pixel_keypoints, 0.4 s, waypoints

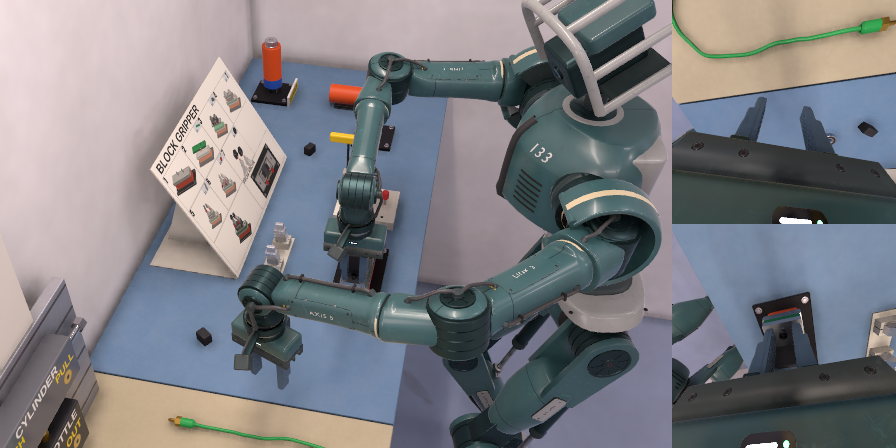R 34 96 1487, -1 73 68, -98 -14 13, 22. L -113 254 1308, -1 74 67, -84 -37 40, 46. Base. Camera 1161, 2 -74 -67

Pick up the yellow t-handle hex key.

R519493490532566490503558491 L430653500 B500500500
